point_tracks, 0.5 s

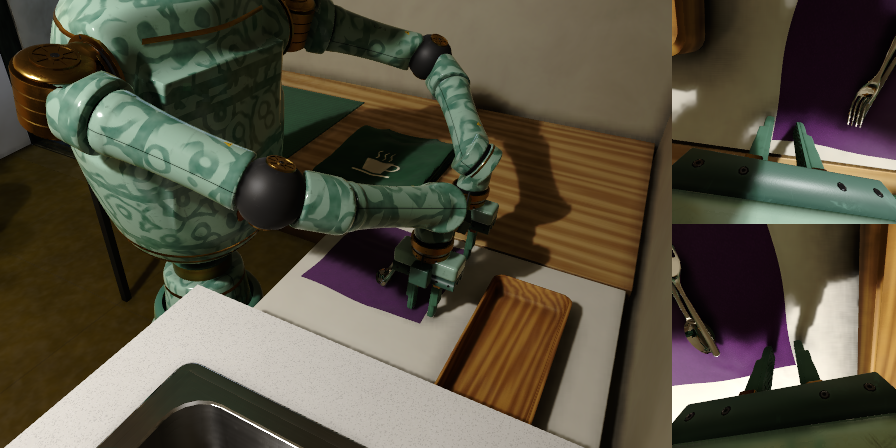R 154 144 958, -2 82 57, 86 31 -41, 28. L 249 52 1094, -3 82 58, -86 -32 40, 28. Base. Camera 1455, 0 -83 -56
0: (429.5, 250.6, 0.890)
1: (408.9, 298.7, 0.968)
2: (433.7, 308.7, 0.948)
10: (467.1, 199.1, 1.025)
11: (445.9, 244.7, 1.103)
12: (468.2, 252.6, 1.084)
base: (0.000, 0.000, 0.000)

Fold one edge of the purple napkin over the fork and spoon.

0: (428.7, 256.1, 0.896)
1: (408.4, 303.5, 0.974)
2: (433.0, 313.5, 0.955)
10: (466.4, 204.0, 1.031)
11: (445.4, 249.0, 1.110)
12: (467.6, 256.9, 1.091)
